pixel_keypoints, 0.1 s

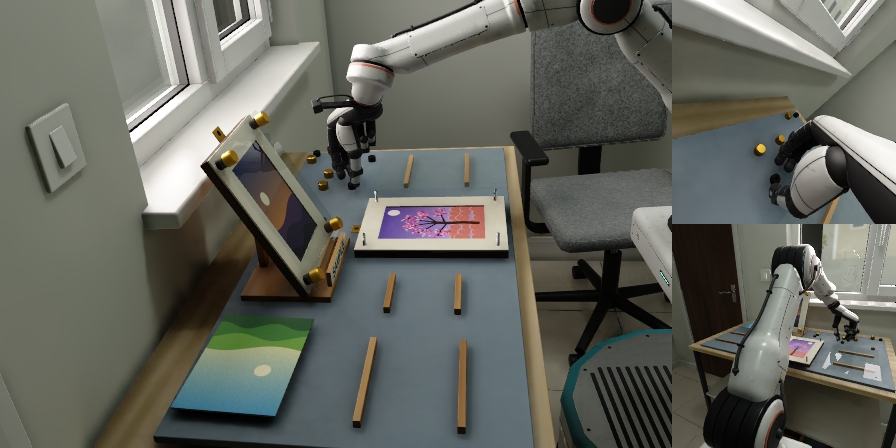R 32 -110 1460, 11 89 45, -33 -39 86, 30, tips 21 41 176, 34 93 178, 9 92 177, -14 57 94, -30 56 85. Base. Camera 632, -10 -88 -47

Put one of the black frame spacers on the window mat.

R509354504518438502509425505t500500500i500500500m500500500r500500500l501500500 B500500500
